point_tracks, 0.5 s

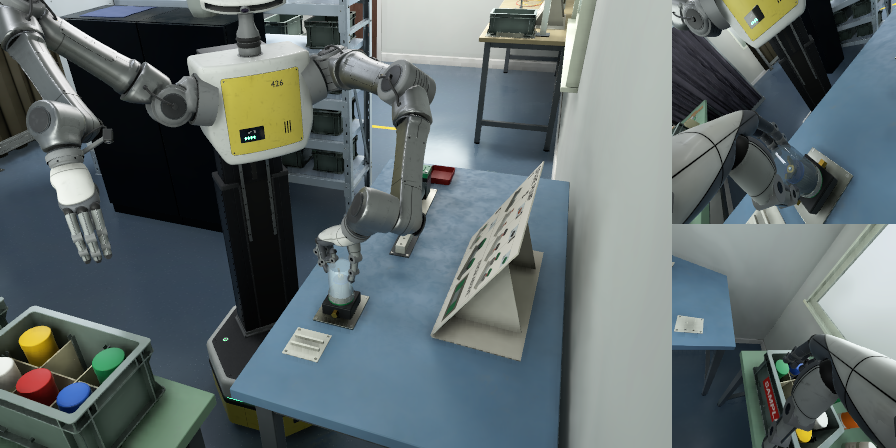R -463 26 1037, 4 85 53, 44 46 -77, 104, tips 9 -10 133, 25 112 135, 7 113 135, -11 113 131. L 10 104 1205, 3 85 52, 74 33 -59, 51, tips 13 -16 134, 26 -83 135, 6 -83 135, -11 -45 61. Base. Camera 841, -4 -85 -53
0: (80.1, 182.0, 0.973)
1: (95.1, 221.9, 1.084)
2: (101.3, 252.6, 0.989)
3: (0.009, -0.010, 0.133)
4: (0.025, 0.112, 0.135)
5: (0.007, 0.113, 0.135)
6: (-0.011, 0.113, 0.131)
10: (337.7, 224.0, 1.142)
11: (351.2, 275.1, 1.184)
12: (327.8, 263.2, 1.226)
13: (0.013, -0.016, 0.134)
14: (0.026, -0.083, 0.135)
15: (0.006, -0.083, 0.135)
16: (-0.011, -0.045, 0.061)
base: (0.000, 0.000, 0.000)

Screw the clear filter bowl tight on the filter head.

0: (80.2, 182.0, 0.973)
1: (95.1, 221.9, 1.084)
2: (101.4, 252.6, 0.989)
10: (337.3, 224.5, 1.140)
11: (337.7, 276.9, 1.180)
12: (340.6, 261.9, 1.228)
13: (0.013, -0.037, 0.130)
14: (0.025, -0.071, 0.133)
15: (0.006, -0.072, 0.133)
16: (-0.011, -0.047, 0.060)
